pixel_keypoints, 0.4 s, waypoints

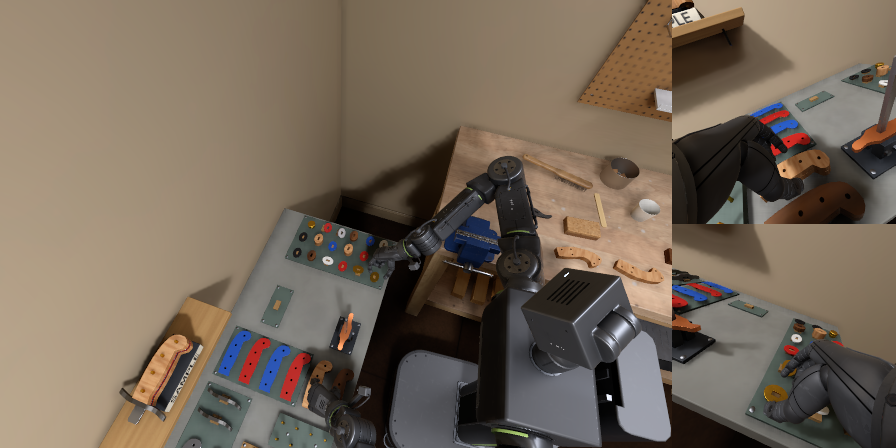R 136 158 1167, -19 79 58, -92 -35 18, 24, tips 13 14 105, 13 64 105, 5 36 62, -8 34 56, -18 33 50. L -26 424 957, 11 14 98, 93 34 -15, 24, tips 13 -14 104, 13 -64 106, 6 -36 62, -8 -34 55, -18 -33 50. Base. Camera 1122, -1 -51 -86

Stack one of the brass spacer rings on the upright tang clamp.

R547535524542578523533573522t500499500i500500500m500500500r500500500l501500500 L482761500t500500500i500500500m500500500r500500499l500500500 B500500500
